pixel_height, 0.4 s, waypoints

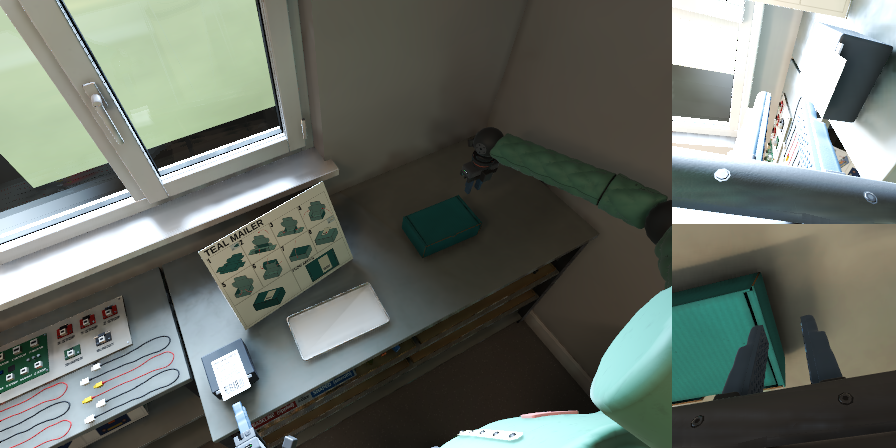R 429 1052 917, 0 100 0, 91 0 41, 30. L -272 1037 212, -47 14 87, 7 99 -12, 24. Base. Camera 1180, -3 80 59, 100 4 0

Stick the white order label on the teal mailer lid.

R471187125500500500500 L238405140500500500500 B500500501
